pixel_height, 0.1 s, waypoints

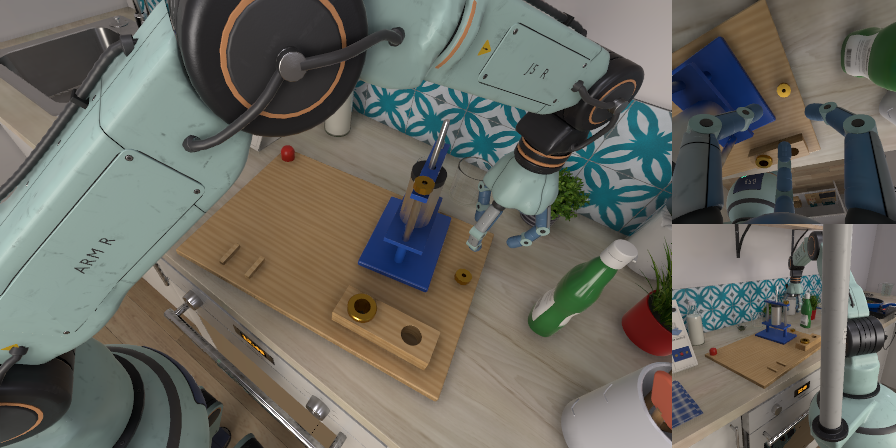R 272 428 352, -1 100 -1, 13 -1 -99, 55, tips 0 -36 146, 31 17 146, -31 18 146. Base. Camera 590, 4 77 64, 100 -5 0

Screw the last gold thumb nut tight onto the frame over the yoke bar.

R472258086500491500499t500500500i501498500m500500500 B500500500
